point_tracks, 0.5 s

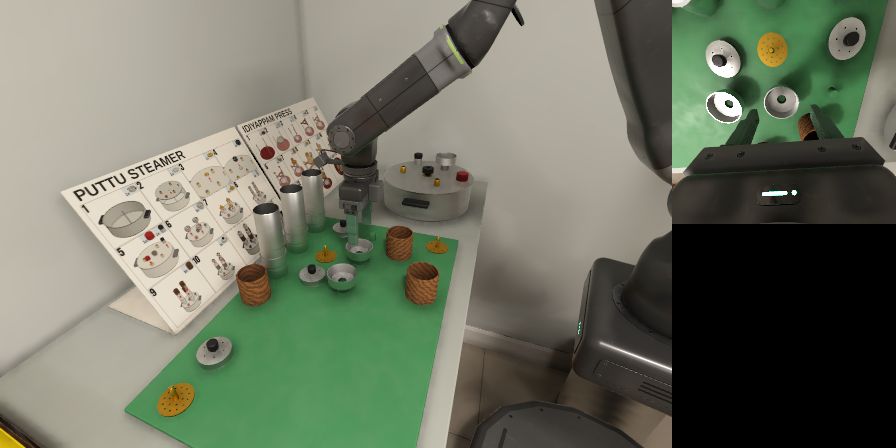R 52 10 717, 5 86 51, 40 -48 78, 74. Base. Camera 468, -4 -86 -50
0: (358.5, 176.0, 0.656)
1: (351.4, 238.9, 0.681)
2: (366.2, 217.4, 0.754)
base: (0.000, 0.000, 0.000)

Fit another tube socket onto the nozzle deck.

0: (357.4, 179.5, 0.656)
1: (350.0, 242.4, 0.679)
2: (365.0, 220.6, 0.753)
